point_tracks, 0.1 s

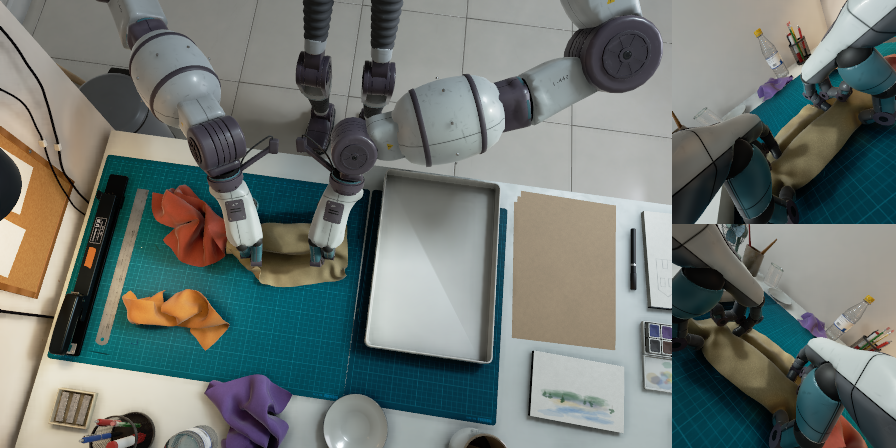R -175 30 1062, -1 31 95, 16 94 -31, 29, tips 23 24 138, 24 92 140, 9 54 92. L -20 33 1061, -1 31 95, 25 -92 31, 30, tips 24 -24 138, 24 -93 139, 8 -54 92. Base. Camera 1038, 1 -29 -96
0: (243.8, 219.3, 0.948)
1: (251.9, 226.4, 1.069)
2: (254.4, 248.2, 1.054)
3: (0.023, 0.024, 0.138)
4: (0.024, 0.092, 0.140)
5: (0.009, 0.054, 0.092)
10: (324.9, 220.4, 0.947)
11: (328.4, 227.7, 1.068)
12: (322.6, 249.2, 1.053)
13: (0.024, -0.024, 0.138)
14: (0.024, -0.093, 0.139)
15: (0.008, -0.054, 0.092)
base: (0.000, 0.000, 0.000)

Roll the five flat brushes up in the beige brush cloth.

0: (243.9, 219.8, 0.950)
1: (252.3, 229.5, 1.070)
2: (254.2, 245.7, 1.058)
3: (0.024, 0.036, 0.136)
4: (0.025, 0.082, 0.137)
5: (0.009, 0.054, 0.089)
10: (324.6, 221.2, 0.948)
11: (327.1, 231.9, 1.067)
12: (323.3, 246.2, 1.057)
13: (0.024, -0.036, 0.136)
14: (0.025, -0.081, 0.137)
15: (0.008, -0.054, 0.089)
